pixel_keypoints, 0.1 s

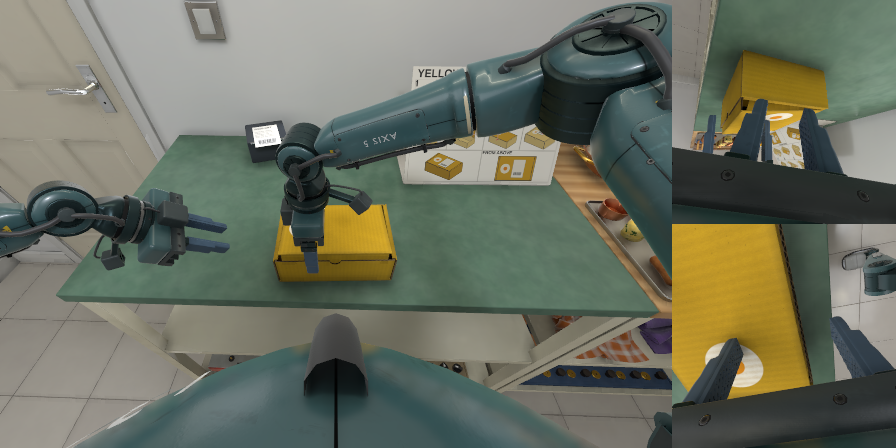R -42 43 527, 1 66 75, 1 75 -66, 84. L -212 25 504, 61 21 76, -31 -82 48, 32. Base. Head 0 48. Camera 521, 0 -67 -74

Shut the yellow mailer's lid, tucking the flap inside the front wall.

R473475525478511516477573525 L307480473366484509373520527 B500500500 E500499
